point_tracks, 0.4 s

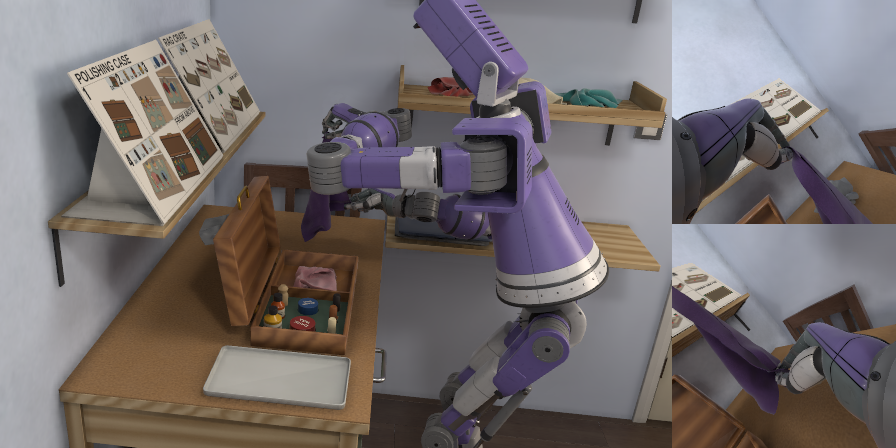R 33 -52 1830, -96 28 -6, -19 -47 86, 0, tips 16 41 122, 16 54 125, 7 45 63, -10 43 56. L -22 -240 1734, -63 47 62, 56 83 -7, 0, tips 15 -41 123, 17 -55 124, 6 -45 62, -10 -43 56. Base. Camera 826, 5 -92 -39
0: (387.6, 192.5, 1.837)
1: (347.5, 206.1, 1.822)
2: (346.0, 202.9, 1.839)
3: (0.016, 0.041, 0.122)
4: (0.016, 0.054, 0.125)
5: (0.007, 0.045, 0.063)
6: (-0.010, 0.043, 0.056)
10: (355.8, 106.0, 1.660)
11: (328.6, 135.5, 1.734)
12: (324.4, 129.3, 1.735)
13: (0.015, -0.041, 0.123)
14: (0.017, -0.055, 0.124)
15: (0.006, -0.045, 0.062)
16: (-0.010, -0.043, 0.056)
base: (0.000, 0.000, 0.000)

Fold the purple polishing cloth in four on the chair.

0: (383.7, 182.4, 1.840)
1: (346.0, 202.7, 1.837)
2: (344.2, 198.8, 1.852)
3: (0.017, 0.055, 0.117)
4: (0.020, 0.038, 0.117)
5: (0.007, 0.044, 0.063)
10: (354.5, 108.0, 1.657)
11: (328.6, 137.5, 1.734)
12: (324.5, 131.3, 1.736)
13: (0.017, -0.056, 0.117)
14: (0.020, -0.039, 0.117)
15: (0.006, -0.045, 0.063)
